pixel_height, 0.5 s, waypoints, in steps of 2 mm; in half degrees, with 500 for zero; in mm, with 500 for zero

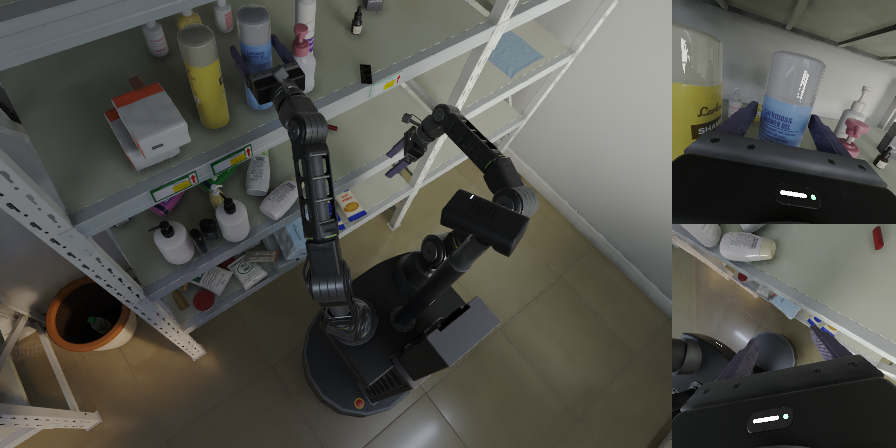R 307 1122 829, -46 89 -8, 13 15 98, 88. L -118 647 780, -49 0 87, 87 -1 49, 88. Camera 2312, 9 88 46, 99 -10 0

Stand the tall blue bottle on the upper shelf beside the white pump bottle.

R389163595 L271073834500500500500
